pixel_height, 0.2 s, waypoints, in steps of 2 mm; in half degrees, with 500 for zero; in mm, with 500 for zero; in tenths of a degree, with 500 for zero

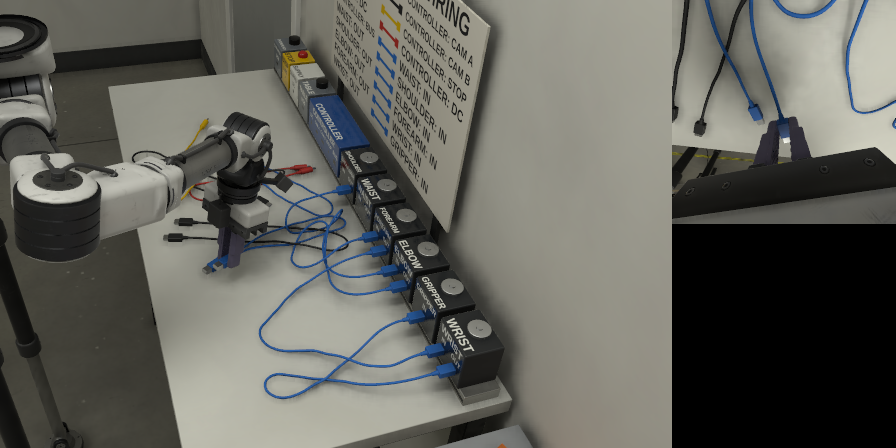R -134 838 915, -13 98 -14, 72 -1 -70, 15. Base. Camera 1696, 4 64 77, 100 -6 0

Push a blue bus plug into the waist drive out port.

R241241439498528494485 B500500500
